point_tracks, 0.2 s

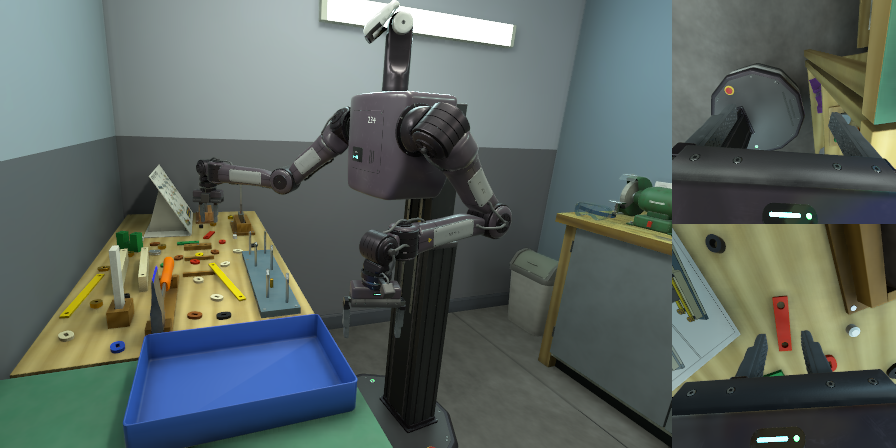R -517 -20 1544, -5 97 26, 100 4 2, 40. L 84 252 887, -5 96 26, -100 -2 -9, 110. Base. Camera 1252, 5 -97 -26
0: (207.2, 189.1, 1.513)
1: (201.0, 217.8, 1.543)
2: (215.8, 218.4, 1.545)
10: (374.6, 283.1, 0.856)
11: (343.4, 330.4, 0.882)
12: (398.1, 330.4, 0.893)
base: (0.000, 0.000, 0.000)

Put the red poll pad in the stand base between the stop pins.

0: (206.9, 193.7, 1.515)
1: (200.7, 222.3, 1.545)
2: (215.4, 222.9, 1.547)
10: (374.7, 283.2, 0.856)
11: (343.4, 330.5, 0.882)
12: (398.2, 330.4, 0.893)
